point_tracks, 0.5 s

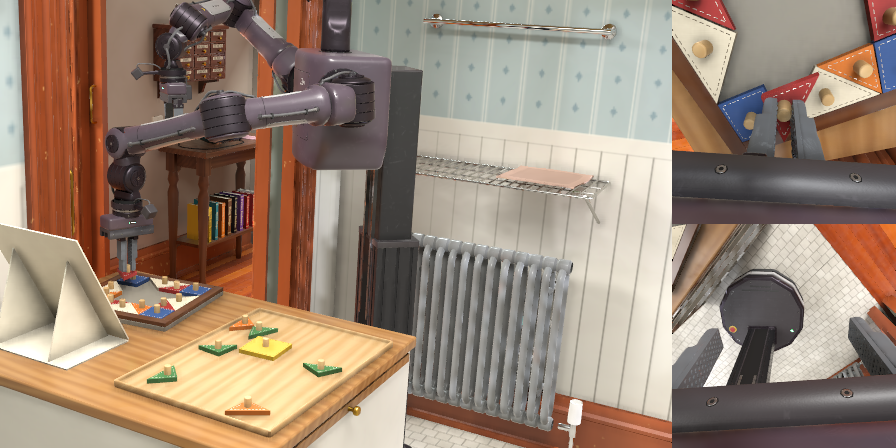R -409 -237 2200, -1 97 23, -37 -21 91, 110. L -477 94 1987, -5 97 25, -74 13 -66, 11. Base. Camera 682, 5 -97 -25
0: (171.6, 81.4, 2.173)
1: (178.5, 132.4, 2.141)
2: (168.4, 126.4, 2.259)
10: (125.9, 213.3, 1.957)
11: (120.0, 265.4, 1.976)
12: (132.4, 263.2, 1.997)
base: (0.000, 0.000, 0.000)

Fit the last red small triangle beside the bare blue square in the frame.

10: (126.0, 215.1, 1.956)
11: (122.3, 266.8, 1.979)
12: (130.3, 265.3, 1.993)
